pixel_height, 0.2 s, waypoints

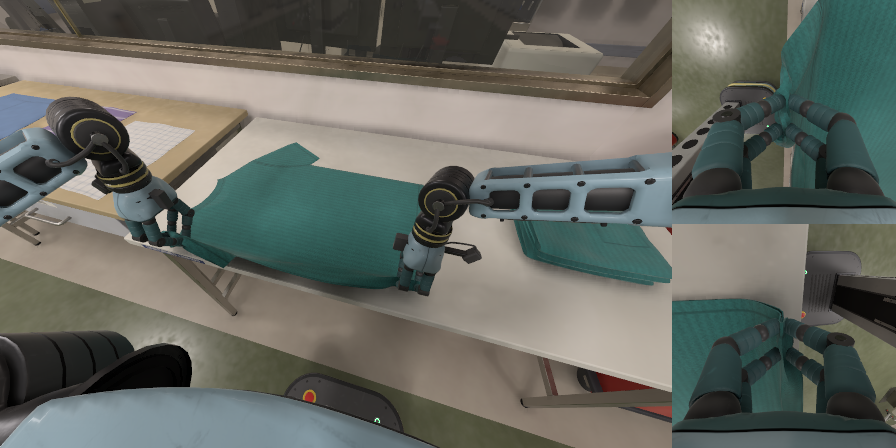R 154 443 208, -5 98 -18, -26 -19 -95, 0, tips 19 -9 128, 19 6 127, -19 8 128, -19 -9 128. L -330 368 276, -1 100 -5, 26 6 96, 0, tips 19 10 128, 19 -7 128, -19 -8 128, -19 7 128. Base. Head 15 50. Camera 509, 0 77 64, 100 0 0

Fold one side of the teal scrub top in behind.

R409276071495500501500t500526483i500465471m500463469r500539468 L182218155499500501499t500473483i500536470m500538468r500462468 B500500500 E499500
